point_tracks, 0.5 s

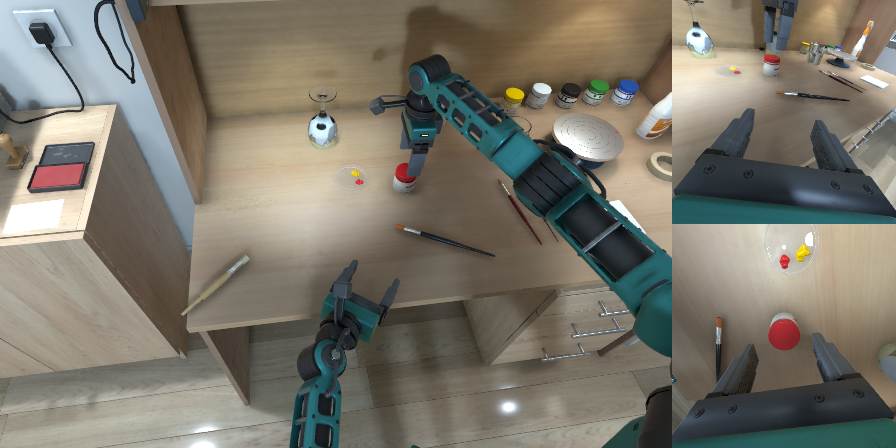R 165 -148 940, -2 59 81, -9 -81 59, 73. L 71 103 806, 45 -53 72, 88 39 -26, 76. Camera 771, 2 -59 -81
0: (419.2, 113.1, 0.843)
1: (413.4, 171.7, 0.913)
2: (405.5, 141.7, 0.968)
10: (345.0, 321.2, 0.720)
11: (395.3, 287.8, 0.794)
12: (349.6, 266.5, 0.819)

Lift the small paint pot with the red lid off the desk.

0: (415.6, 126.9, 0.872)
1: (410.1, 182.2, 0.943)
2: (402.9, 153.5, 0.996)
